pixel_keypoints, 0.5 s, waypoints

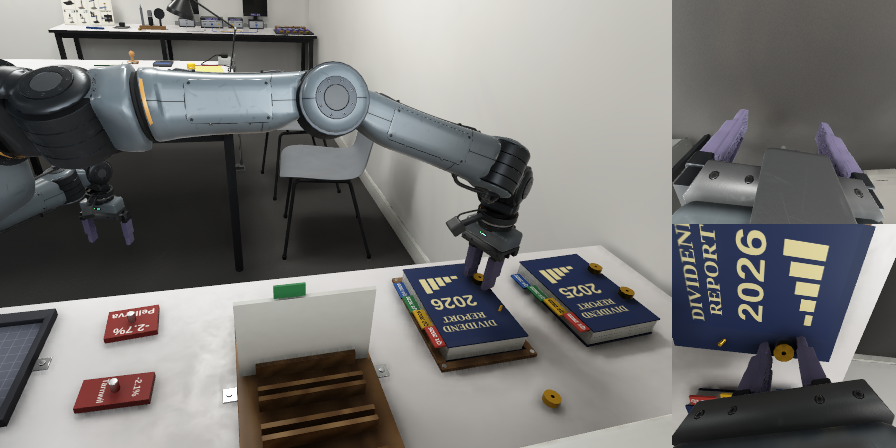R 286 104 834, -5 86 51, -51 -46 73, 35. L -634 39 1184, -5 86 52, 100 7 -1, 94. Base. Camera 1310, 5 -86 -52

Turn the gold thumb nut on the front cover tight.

R656500500645581515638572485 L266463500 B500500500
